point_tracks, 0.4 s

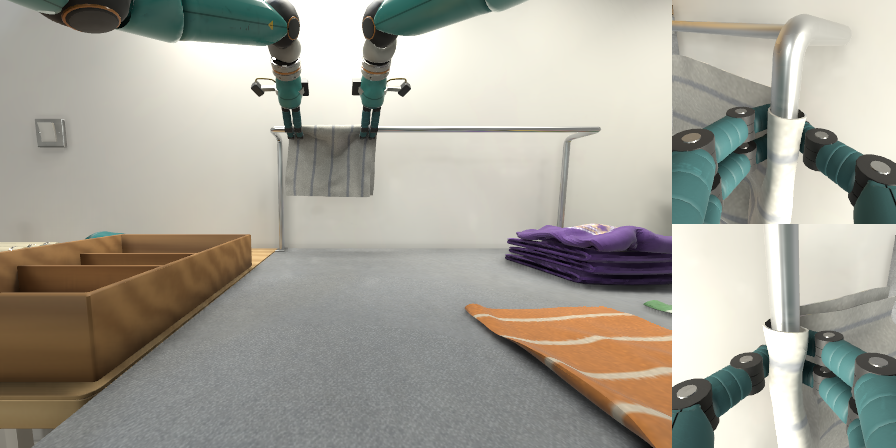R 81 -248 640, -1 50 87, 0 87 -50, 4, tips 0 -11 146, 12 11 148, -12 10 148. L -105 -247 639, -1 50 87, -2 -87 50, 3, tips 0 11 146, 12 -10 148, -12 -9 148. Base. Head 0 5. Camera 928, 0 -100 -9
0: (372.0, 84.9, 0.536)
1: (365.1, 126.9, 0.646)
2: (365.7, 133.0, 0.634)
3: (0.000, -0.011, 0.146)
4: (0.012, 0.011, 0.148)
5: (-0.012, 0.010, 0.148)
10: (288.5, 85.1, 0.535)
11: (295.8, 127.1, 0.645)
12: (295.2, 132.9, 0.633)
13: (0.000, 0.011, 0.146)
14: (0.012, -0.010, 0.148)
15: (-0.012, -0.009, 0.148)
base: (0.000, 0.000, 0.000)
head: (0.000, 0.086)

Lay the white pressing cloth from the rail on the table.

0: (372.4, 81.4, 0.530)
1: (365.4, 124.9, 0.639)
2: (365.9, 129.9, 0.629)
3: (0.000, -0.004, 0.143)
4: (0.012, 0.004, 0.145)
5: (-0.012, 0.002, 0.145)
10: (288.5, 81.5, 0.529)
11: (295.8, 124.9, 0.638)
12: (295.3, 130.0, 0.628)
13: (0.000, 0.003, 0.143)
14: (0.012, -0.003, 0.145)
15: (-0.012, -0.001, 0.145)
head: (0.002, 0.087)
